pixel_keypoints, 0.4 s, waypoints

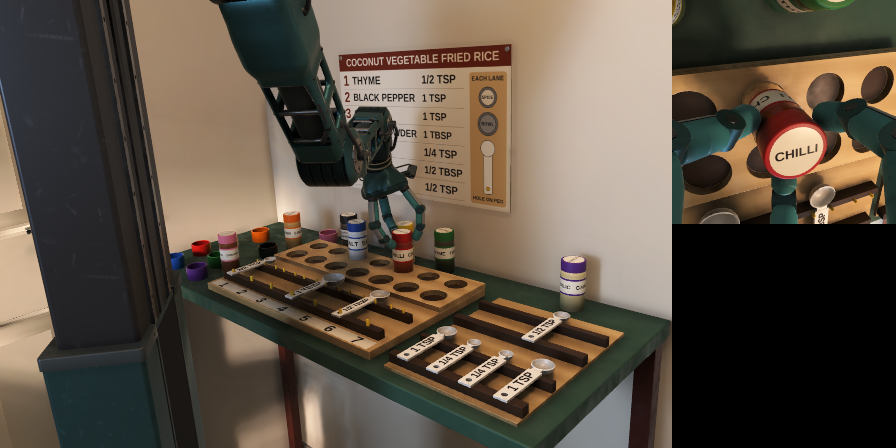R 132 27 1232, 32 95 6, 15 2 -99, 40, tips 0 -27 153, 26 15 153, -24 14 153. Base. Camera 479, -7 -96 -28

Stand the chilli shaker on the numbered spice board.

R545418493560502499569502487t500489500i509504500m491506500 B500500500
